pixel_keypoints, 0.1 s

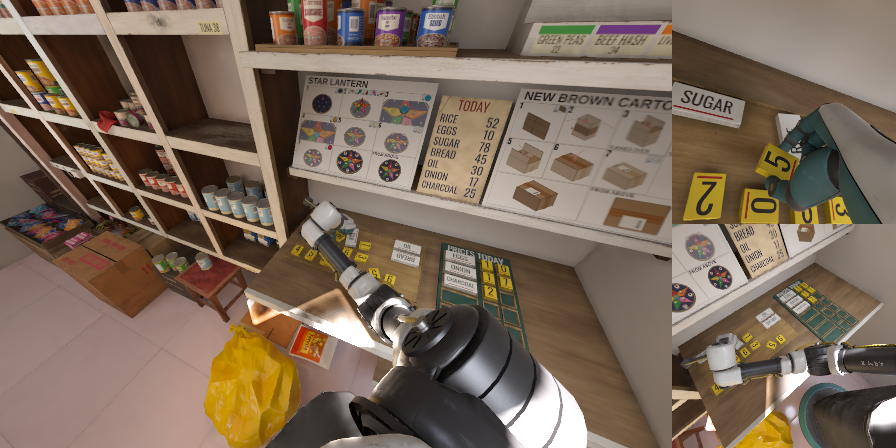R 8 43 877, -12 67 74, 66 -50 56, 17, tips 15 26 124, 15 70 125, 6 45 63, -10 43 56, -22 42 50. Base. Head -45 40. Camera 660, 0 -76 -65

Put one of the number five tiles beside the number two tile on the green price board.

R505483499500516504503513494t501511497i502490497m500499500r500500500l501500500 B497505449
